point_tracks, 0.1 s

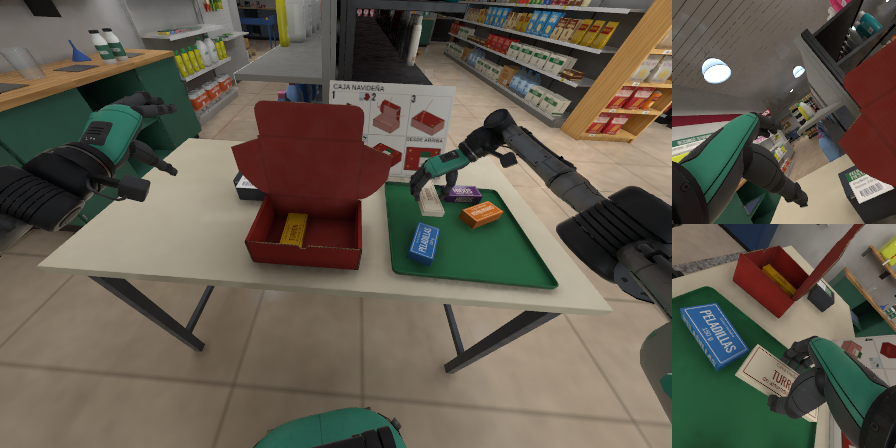R 266 -79 640, -3 69 72, -100 -5 0, 50, tips 16 14 124, 21 80 125, 4 79 125, -13 79 121, -27 76 109. L -323 -163 434, 5 -17 98, -6 98 17, 96, tips 15 12 123, 21 -106 124, 4 -106 125, -12 -107 122, -28 -104 102. Base. Camera 1266, 3 -70 -71
0: (444.2, 157.3, 0.554)
1: (440.4, 195.9, 0.640)
2: (415.9, 194.7, 0.640)
3: (0.016, 0.014, 0.124)
4: (0.021, 0.080, 0.125)
5: (0.004, 0.079, 0.125)
6: (-0.013, 0.079, 0.121)
7: (-0.027, 0.076, 0.109)
10: (101.9, 122.1, 0.316)
11: (170.3, 169.7, 0.444)
12: (166.2, 106.9, 0.424)
13: (0.015, 0.012, 0.123)
14: (0.021, -0.106, 0.124)
15: (0.004, -0.106, 0.125)
16: (-0.012, -0.107, 0.122)
17: (-0.028, -0.104, 0.102)
base: (0.000, 0.000, 0.000)

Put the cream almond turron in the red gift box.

0: (442.4, 157.3, 0.519)
1: (435.6, 198.1, 0.605)
2: (415.3, 197.0, 0.605)
3: (0.016, 0.031, 0.121)
4: (0.021, 0.071, 0.124)
5: (0.004, 0.073, 0.124)
6: (-0.012, 0.077, 0.122)
10: (101.6, 122.0, 0.316)
11: (170.2, 169.6, 0.444)
12: (166.0, 106.8, 0.424)
